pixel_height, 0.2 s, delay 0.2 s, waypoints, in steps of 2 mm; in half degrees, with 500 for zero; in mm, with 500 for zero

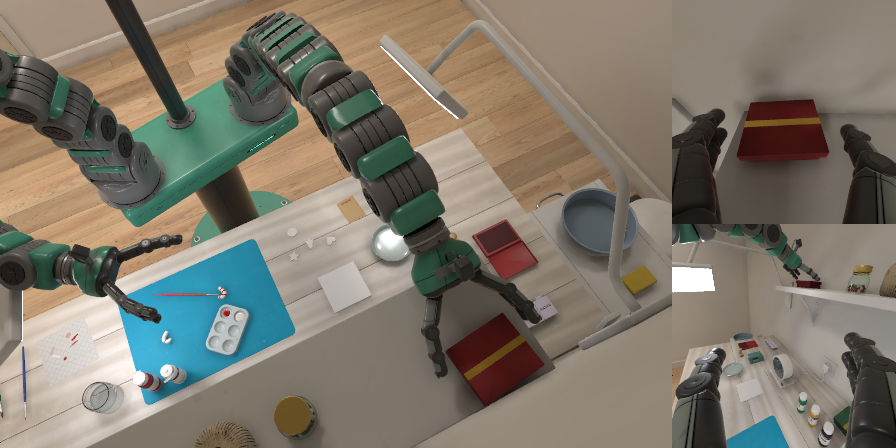R -346 767 287, 99 7 -8, -7 -13 -99, 126, tips 0 -75 146, 12 74 147, -12 74 147. L 169 657 146, 47 45 -76, -87 9 -48, 126, tips 0 73 145, 12 -72 147, -12 -73 147. Camera 1938, -5 89 44, 100 5 0

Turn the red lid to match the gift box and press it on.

R161275586500500500500 L453292648501500500500t500501500i500499500m500499500
